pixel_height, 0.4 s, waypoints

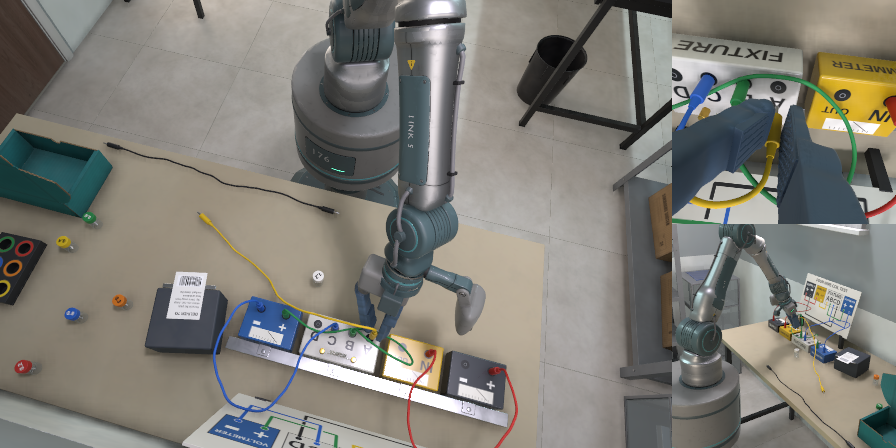R 106 729 132, -13 90 -41, 91 -5 -41, 10. Base. Camera 830, 4 91 42, 100 -4 0

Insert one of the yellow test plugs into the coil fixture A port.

R378328095501500499497 B500500500
